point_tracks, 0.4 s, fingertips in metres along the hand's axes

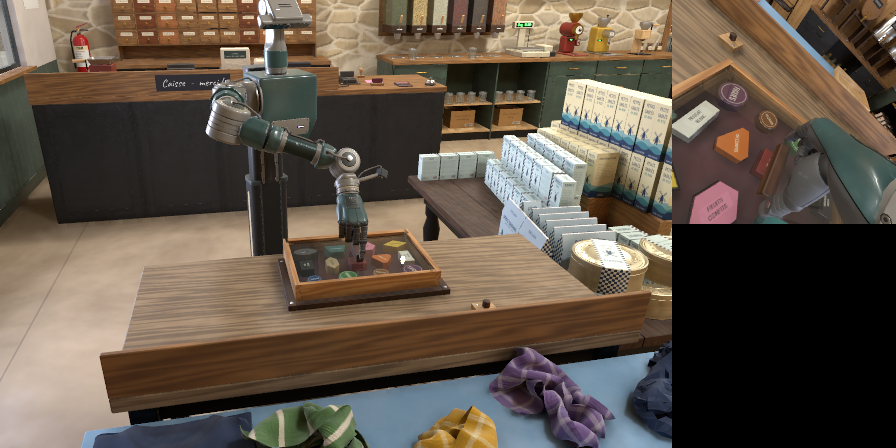R 55 58 1410, -2 91 41, 21 41 -89, 62, tips 15 -6 124, 15 100 126, 6 44 74, -10 40 65, -22 40 59. Base. Camera 699, 1 -92 -40
0: (357.6, 203.1, 1.360)
1: (352.2, 238.2, 1.447)
2: (359.8, 252.1, 1.374)
3 thumb: (0.015, -0.006, 0.124)
4 index: (0.015, 0.100, 0.126)
5 middle: (0.006, 0.044, 0.074)
6 ring: (-0.010, 0.040, 0.065)
7 little: (-0.022, 0.040, 0.059)
base: (0.000, 0.000, 0.000)

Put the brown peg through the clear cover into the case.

0: (357.6, 194.2, 1.350)
1: (352.1, 230.0, 1.437)
2: (359.8, 243.6, 1.363)
4 index: (0.015, 0.099, 0.126)
6 ring: (-0.010, 0.040, 0.066)
7 little: (-0.021, 0.039, 0.060)
